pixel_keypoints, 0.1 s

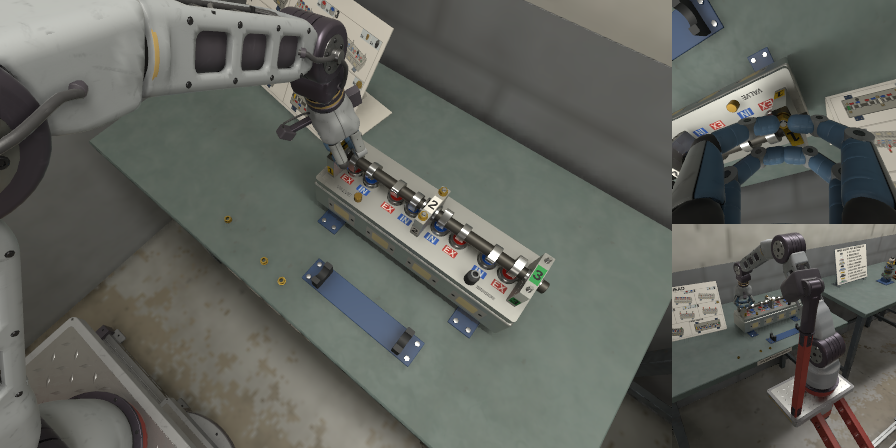R 13 -139 706, 19 33 92, -45 -80 38, 7, tips 18 -11 130, 18 12 131, -18 5 129, -18 -5 129. Base. Camera 1639, -1 -42 -91

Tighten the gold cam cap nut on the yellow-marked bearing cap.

R493330504508401498508388495t500521483i500467472m500471474r500529474 B500500500
